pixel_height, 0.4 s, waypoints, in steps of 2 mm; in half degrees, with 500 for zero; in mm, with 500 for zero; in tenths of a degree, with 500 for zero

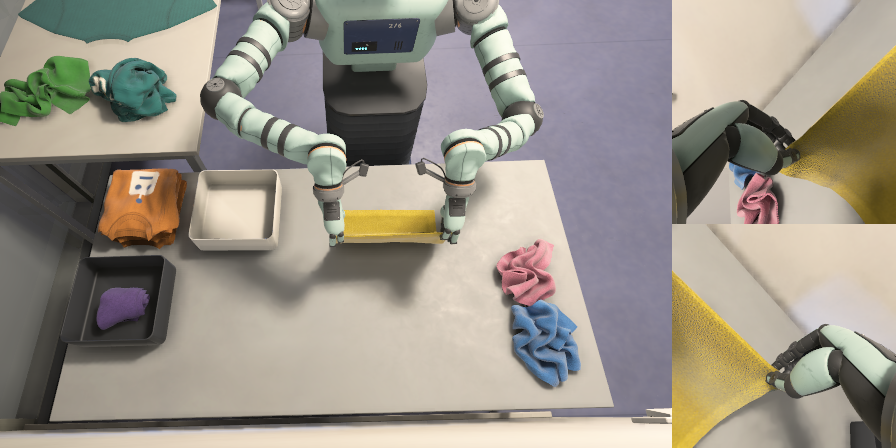R -23 863 375, 0 100 0, 3 0 -100, 0, tips 17 34 104, 18 47 106, 3 43 103. L 222 864 380, 0 100 1, -2 -1 100, 0, tips 14 -34 103, 18 -48 105, 3 -46 104. Base. Camera 1797, -3 91 42, 100 3 0

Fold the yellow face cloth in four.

R336255450499500500500t499514494i499488495m500499499 L444252450499500500500t500488495i499510496m500502499 B500500500
